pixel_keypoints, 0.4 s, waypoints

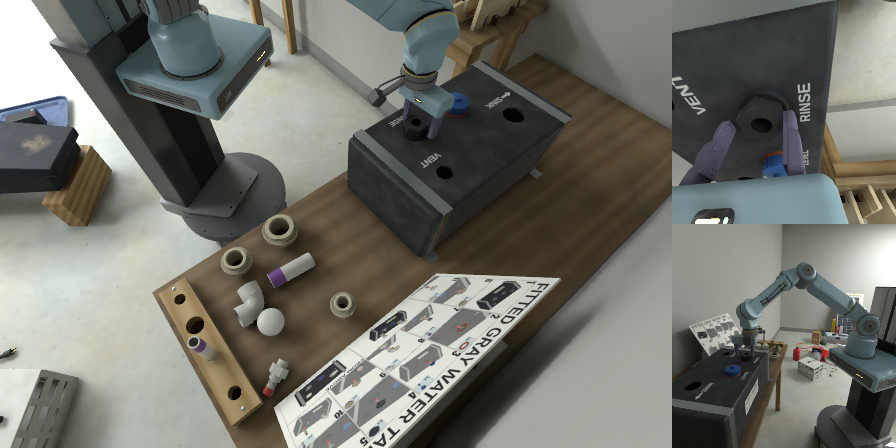R 154 -227 755, 1 51 86, -67 -63 38, 58. Camera 729, -1 -51 -86

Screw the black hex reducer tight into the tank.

R581263501584350505556327498
